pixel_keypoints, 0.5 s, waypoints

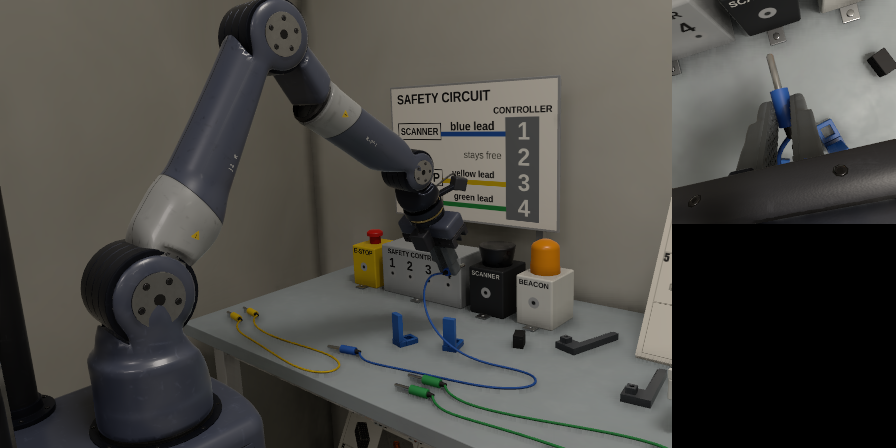R 210 79 1133, 40 76 50, 70 10 -71, 13. Base. Camera 462, -7 -98 -21

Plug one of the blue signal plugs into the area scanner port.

R608527546624595538631598547
